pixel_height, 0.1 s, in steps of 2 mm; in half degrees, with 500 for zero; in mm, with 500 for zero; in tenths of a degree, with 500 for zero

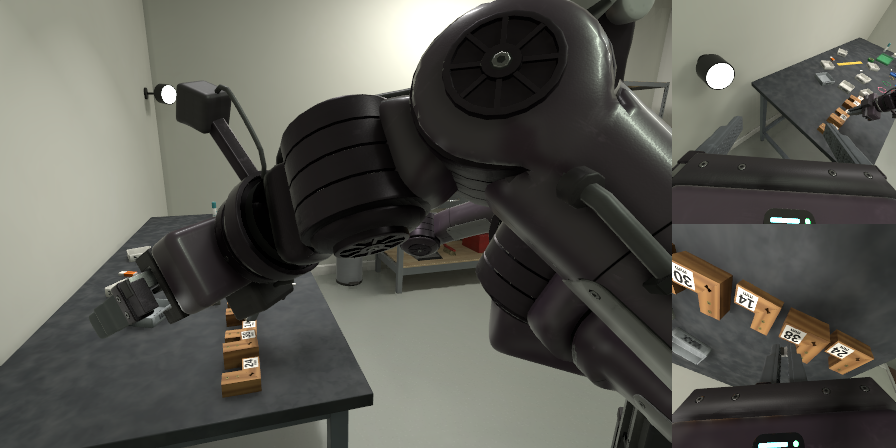R -201 416 778, -44 89 -8, 65 26 -71, 9. L -137 130 293, -70 51 49, 53 -9 84, 110. Base. Camera 1359, 0 25 97, 100 0 0

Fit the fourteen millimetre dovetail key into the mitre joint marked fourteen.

R250313470497518498491 L177285614 B500500500
